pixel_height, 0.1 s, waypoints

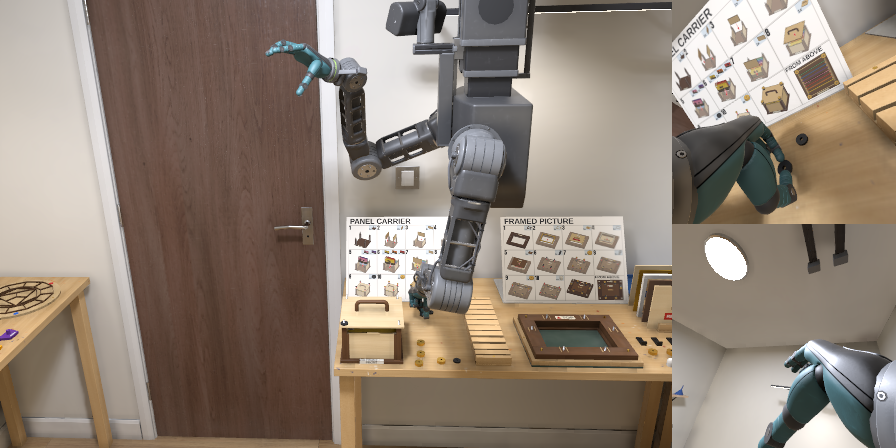R -125 157 1530, -61 34 -71, -48 -88 -1, 96, tips 15 -12 123, 21 106 124, 4 106 125, -13 107 122. L 257 975 1735, -1 100 1, 19 1 -98, 7, tips 18 -30 107, 18 -61 109, 6 -45 64, -10 -42 57. Base. Camera 992, -1 35 94, 100 3 0

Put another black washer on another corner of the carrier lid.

R287070835500501501500t500500500 L416297087501500499493t500497498i501506497m500500500r500501500 B500500500
